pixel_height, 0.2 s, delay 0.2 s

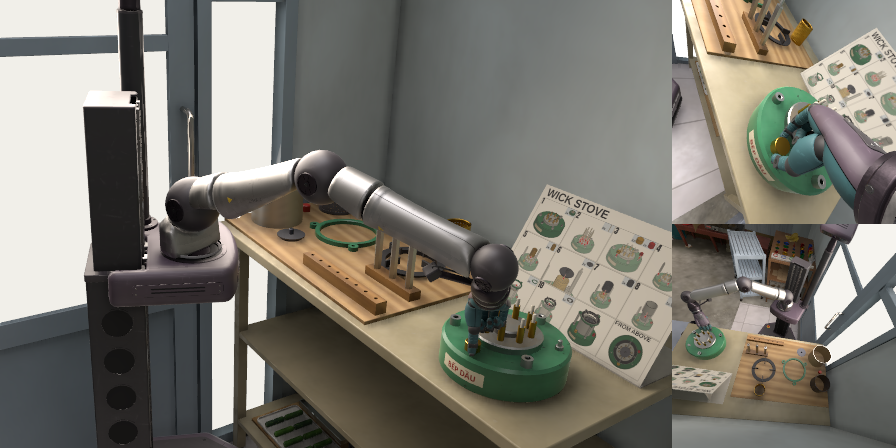R 299 688 1177, 0 100 0, 25 0 97, 15, tips 15 25 125, 15 66 126, 7 43 74, -10 40 66, -21 39 60. Base. Camera 776, 2 37 93, 100 -6 0

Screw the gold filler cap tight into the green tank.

R472341087500558500486t502520494i503482494m500500497r500500497l500500497 B500500500
